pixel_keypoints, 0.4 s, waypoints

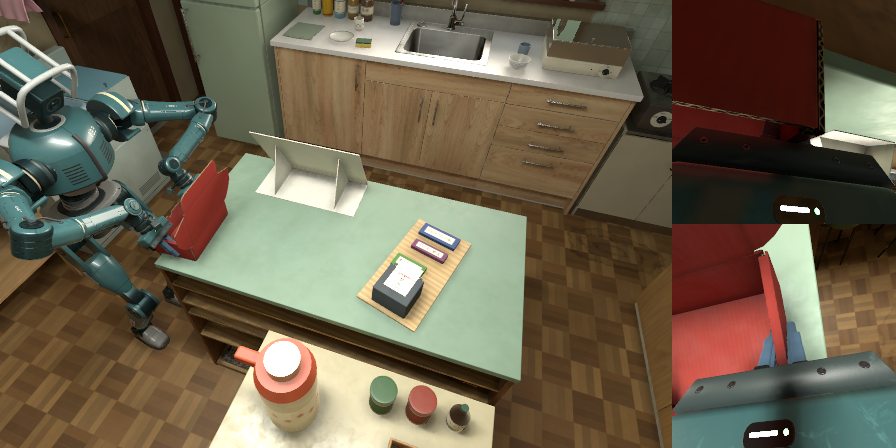R -552 95 1351, 54 67 51, -28 71 -64, 10. L -481 -68 1499, 55 67 50, 28 -71 65, 10. Base. Camera 1945, -1 -67 -74

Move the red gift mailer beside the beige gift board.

R314507500342537498340544503 L354444509378473507376478512 B500500500
